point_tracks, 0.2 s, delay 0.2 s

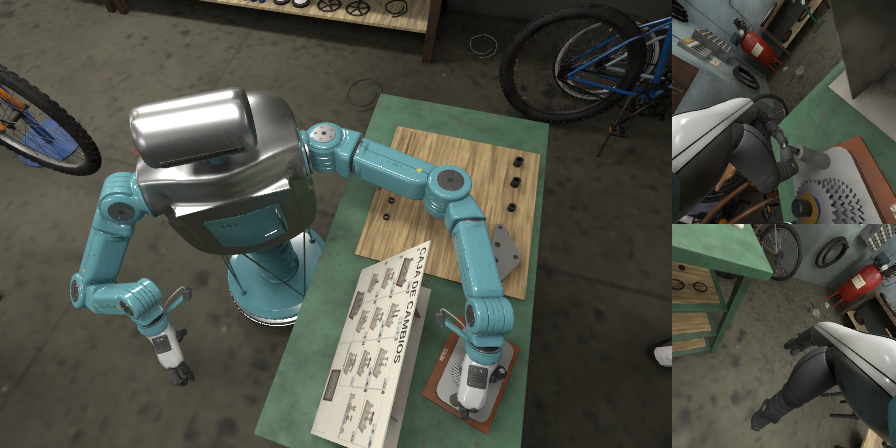R -377 329 1000, 3 41 91, 27 88 -40, 96, tips 15 -12 123, 21 106 124, 4 106 125. L 270 361 827, 17 57 80, 24 -81 53, 0, tips 18 -35 106, 19 -55 108, 7 -44 63. Base. Camera 1026, -6 -49 -87
0: (165.1, 348.0, 0.891)
1: (182.6, 331.2, 1.024)
2: (187.9, 377.8, 0.977)
3: (0.015, -0.012, 0.123)
4: (0.021, 0.106, 0.124)
5: (0.004, 0.106, 0.125)
10: (471.1, 382.1, 0.731)
11: (465.2, 391.5, 0.832)
12: (464.6, 401.5, 0.822)
13: (0.018, -0.035, 0.106)
14: (0.019, -0.055, 0.108)
15: (0.007, -0.044, 0.063)
base: (0.000, 0.000, 0.000)

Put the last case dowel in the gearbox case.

0: (165.0, 347.9, 0.891)
1: (182.6, 331.2, 1.024)
2: (187.9, 377.7, 0.977)
10: (469.3, 383.1, 0.742)
11: (463.7, 392.3, 0.844)
12: (463.1, 402.2, 0.833)
13: (0.019, -0.041, 0.103)
14: (0.020, -0.050, 0.105)
